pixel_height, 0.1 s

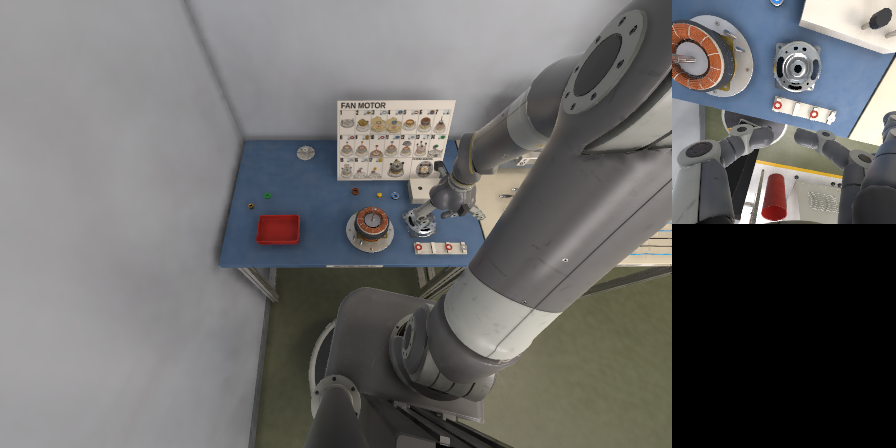R 305 689 388, 1 100 0, 98 -1 21, 24, tips 0 -25 158, 30 124 157, 0 23 160, -30 125 156. Base. Camera 873, 0 88 47, 100 0 0

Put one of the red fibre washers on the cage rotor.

R442219181500527500499t500500500i500500500m500500500r500501500
